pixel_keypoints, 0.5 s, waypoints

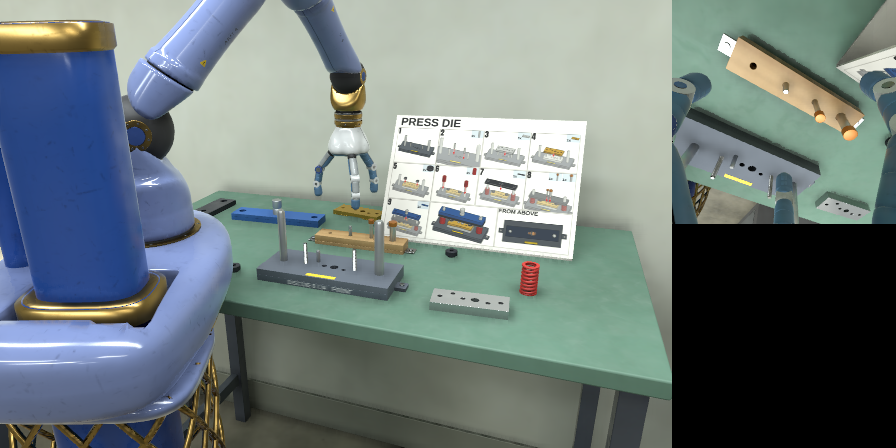R 29 -69 1205, 2 94 33, 93 10 -34, 131, tips 0 -72 147, 64 37 147, -64 37 147. Base. Camera 469, -3 -94 -34

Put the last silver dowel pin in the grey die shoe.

R511377502488453498537461507t500512500i483490500m518490500
